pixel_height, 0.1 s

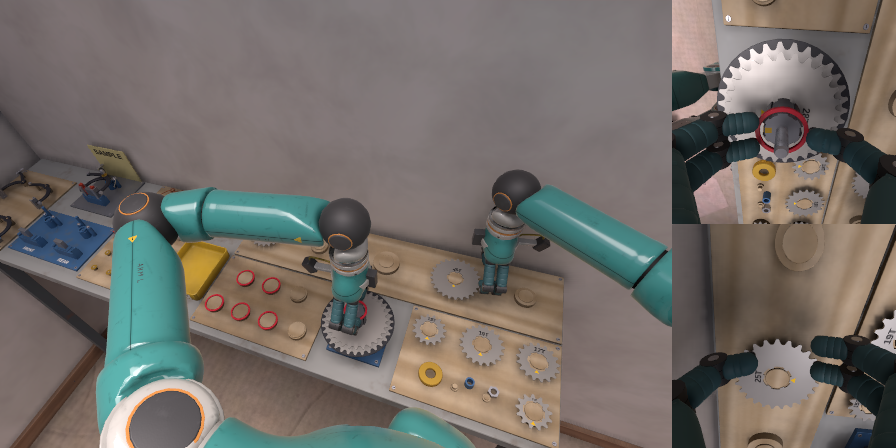R 237 699 458, -2 100 0, -17 0 -99, 40, tips 0 -29 129, 12 28 131, -12 28 131. L -29 642 361, 0 100 -1, 37 1 93, 35, tips 0 26 129, 12 -26 130, -12 -26 130. Base. Camera 749, -8 74 66, 99 10 0

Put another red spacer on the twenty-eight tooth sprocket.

R485274051500500500501t500499500i500500500m500500500 L355310104500500500485t500497498i500502499m500502499 B500500500
